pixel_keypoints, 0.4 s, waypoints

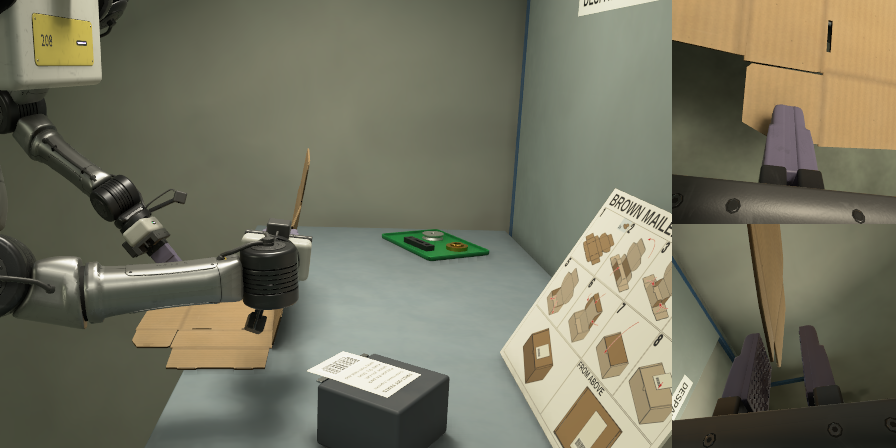R -83 27 1059, 0 -21 98, -99 -11 -2, 26. L -330 81 1417, 64 77 4, -1 6 -100, 0. Base. Camera 1253, 2 -98 -22

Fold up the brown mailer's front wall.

R431550497465528502399526495 L280514479320583480323580485 B500500500
